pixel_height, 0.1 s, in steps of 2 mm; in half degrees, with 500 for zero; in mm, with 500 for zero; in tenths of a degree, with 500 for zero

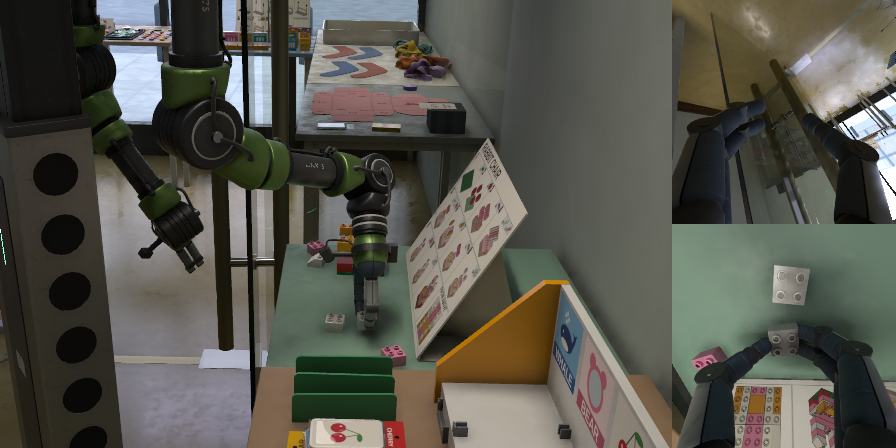R 67 644 1183, 0 100 0, -8 0 100, 25, tips 0 -21 144, 12 21 146, -12 21 146. L -324 712 1570, 8 78 62, -67 -42 61, 41, tips 0 29 145, 12 -28 147, -12 -28 147. Base. Camera 1436, 1 37 93, 100 -2 0

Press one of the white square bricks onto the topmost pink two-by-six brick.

R368293411500485500485t500531484i500474489m500473488 L183254362500500500501t500500500i500499500m500499500 B500500500
